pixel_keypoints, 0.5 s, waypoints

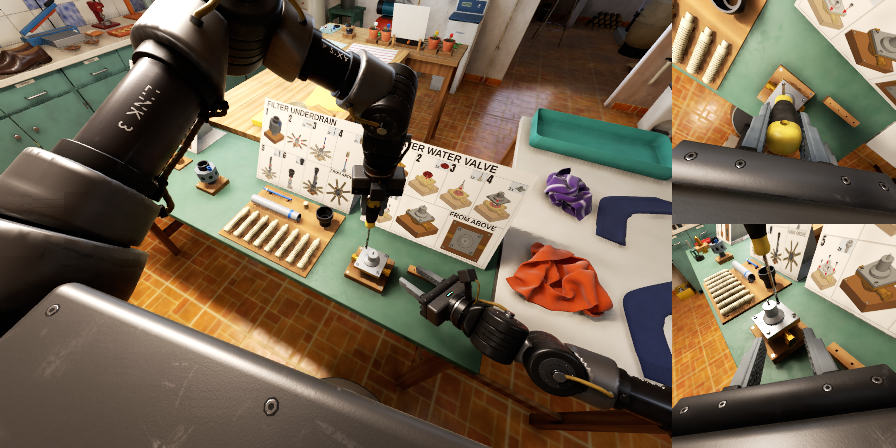R 189 131 625, -50 -33 80, 83 -43 34, 46. L 90 -35 628, 0 62 78, 100 4 -3, 33. Base. Camera 705, 0 -62 -79

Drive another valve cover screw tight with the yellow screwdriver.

R617621500 L542423498538483491535475507 B500500500
